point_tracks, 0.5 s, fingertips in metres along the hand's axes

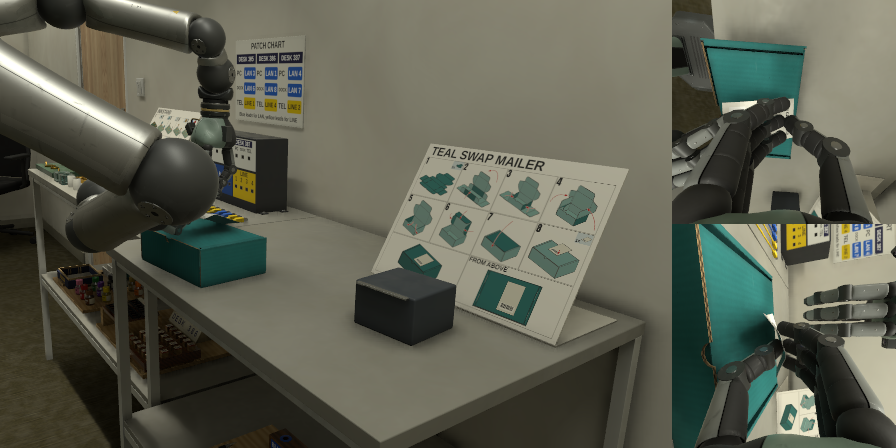R -289 -28 1153, 38 5 93, 19 -98 -3, 0, tips 0 -9 145, 23 2 146, 0 5 147, -23 2 145. L -259 -78 1228, -7 98 21, 72 -10 69, 0, tips 0 9 145, 23 -3 146, 0 -6 147, -23 -2 146. Base. Camera 367, 4 -97 -22
0: (148.6, 204.0, 1.042)
1: (188.3, 213.8, 1.153)
2: (190.2, 203.9, 1.152)
3 thumb: (0.000, -0.009, 0.145)
4 index: (0.023, 0.002, 0.146)
5 middle: (0.000, 0.005, 0.147)
6 ring: (-0.023, 0.002, 0.145)
10: (213.9, 129.0, 1.204)
11: (216.7, 186.1, 1.235)
12: (208.5, 186.6, 1.222)
13 thumb: (0.000, 0.009, 0.145)
14 index: (0.023, -0.003, 0.146)
15 middle: (0.000, -0.006, 0.147)
16 ring: (-0.023, -0.002, 0.146)
base: (0.000, 0.000, 0.000)

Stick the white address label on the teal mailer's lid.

0: (148.9, 206.3, 1.042)
1: (188.1, 217.4, 1.153)
2: (190.3, 207.6, 1.153)
3 thumb: (0.000, -0.002, 0.141)
4 index: (0.023, 0.001, 0.145)
5 middle: (0.000, -0.005, 0.142)
10: (223.3, 155.1, 1.191)
11: (226.3, 212.0, 1.223)
12: (218.2, 212.9, 1.209)
13 thumb: (0.000, 0.007, 0.144)
14 index: (0.023, -0.002, 0.146)
15 middle: (0.000, -0.002, 0.146)
16 ring: (-0.023, -0.003, 0.146)
